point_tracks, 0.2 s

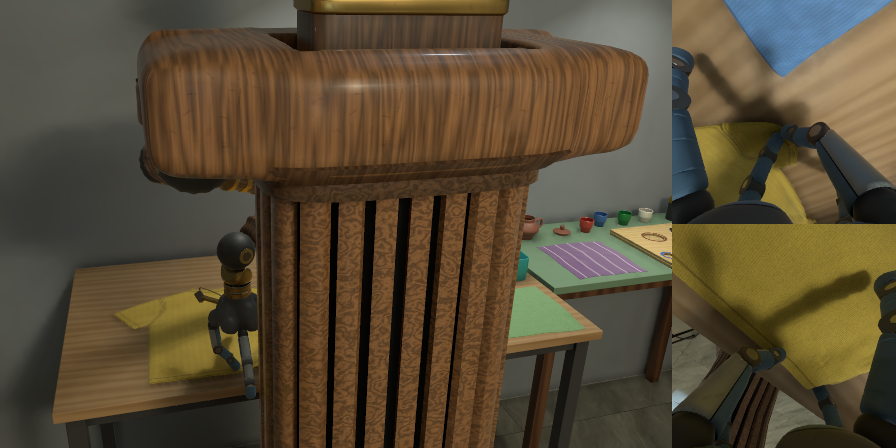R -220 320 1502, -2 93 36, 96 -9 27, 71, tips 0 -9 178, 140 0 160, 0 82 179, -140 0 160. L -117 174 1830, -3 93 37, 89 -14 43, 0, tips 0 7 177, 140 0 161, 0 -13 180, -140 0 161. Base. Camera 872, 3 -93 -37
0: (237.6, 316.1, 1.458)
1: (219.4, 364.7, 1.489)
2: (259.0, 359.0, 1.514)
3: (0.000, -0.009, 0.178)
4: (0.140, 0.000, 0.160)
5: (0.000, 0.082, 0.179)
6: (-0.140, 0.000, 0.160)
10: (293.4, 245.7, 1.786)
11: (296.6, 284.2, 1.835)
12: (289.9, 285.6, 1.826)
13: (0.000, 0.007, 0.177)
14: (0.140, 0.000, 0.161)
15: (0.000, -0.013, 0.180)
16: (-0.140, 0.000, 0.161)
base: (0.000, 0.000, 0.000)

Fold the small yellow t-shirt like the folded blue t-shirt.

0: (238.3, 316.8, 1.459)
1: (218.1, 365.6, 1.489)
2: (261.3, 359.5, 1.517)
3: (0.000, -0.010, 0.179)
4: (0.140, 0.000, 0.161)
5: (0.000, 0.090, 0.179)
10: (293.4, 245.7, 1.786)
11: (296.6, 284.2, 1.835)
12: (290.0, 285.5, 1.826)
13: (0.000, 0.004, 0.175)
15: (0.000, -0.010, 0.179)
16: (-0.140, 0.000, 0.160)
